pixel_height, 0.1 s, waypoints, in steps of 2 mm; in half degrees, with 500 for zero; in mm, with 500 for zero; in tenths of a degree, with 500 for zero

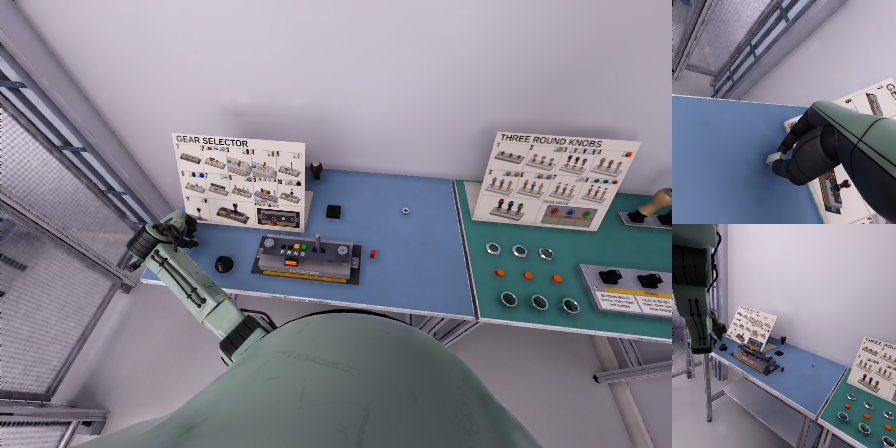R -470 762 480, 17 96 21, -50 -9 86, 1, tips 19 41 149, 22 68 151, 8 53 86, -13 48 76. Base. Camera 1647, 0 81 58, 100 0 0

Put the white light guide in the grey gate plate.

R191238444500500500499t501513496i502488496m500500496r500500498 B500500500
